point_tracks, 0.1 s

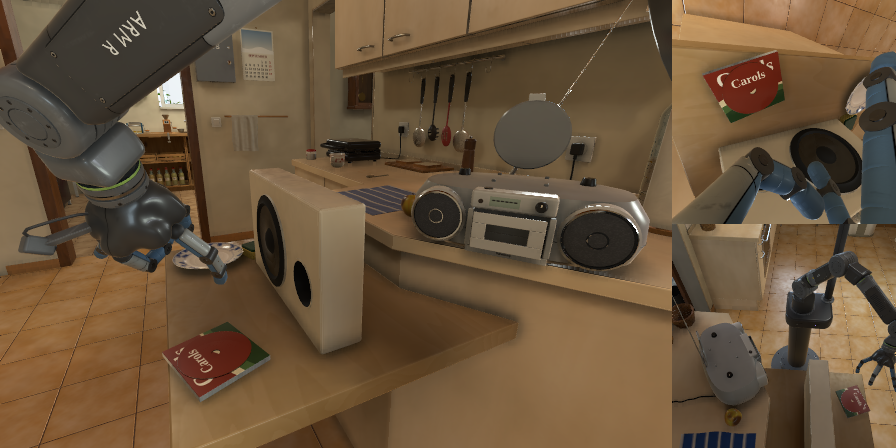R -234 59 467, -4 64 77, 19 -75 64, 2, tips 0 28 101, 100 0 141, 0 46 146, -74 0 146. Camera 399, 0 -95 -31
0: (131.0, 206.7, 0.375)
1: (163.3, 271.7, 0.460)
2: (171.4, 258.5, 0.474)
3: (0.000, 0.028, 0.101)
4: (0.100, 0.000, 0.141)
5: (0.000, 0.046, 0.146)
6: (-0.074, 0.000, 0.146)

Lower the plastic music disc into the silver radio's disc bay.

0: (125.8, 241.9, 0.418)
1: (152.2, 298.7, 0.498)
2: (158.3, 285.9, 0.513)
4: (0.104, 0.000, 0.138)
5: (0.000, 0.047, 0.146)
6: (-0.075, 0.000, 0.147)
